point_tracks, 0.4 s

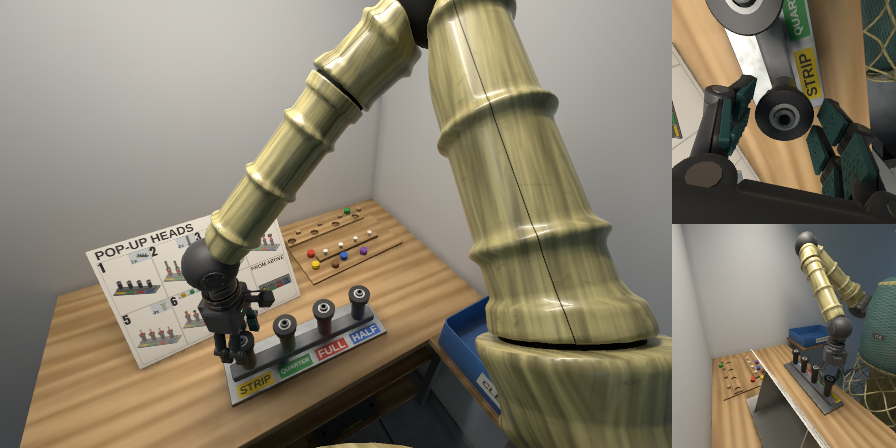R -199 244 616, 0 78 63, -12 62 -77, 63. Base. Camera 711, 0 -78 -63
0: (226.4, 304.7, 0.541)
1: (246.6, 322.1, 0.648)
2: (232.1, 358.8, 0.584)
base: (0.000, 0.000, 0.000)

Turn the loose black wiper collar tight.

0: (226.5, 304.7, 0.542)
1: (230.2, 327.0, 0.640)
2: (250.0, 353.8, 0.593)
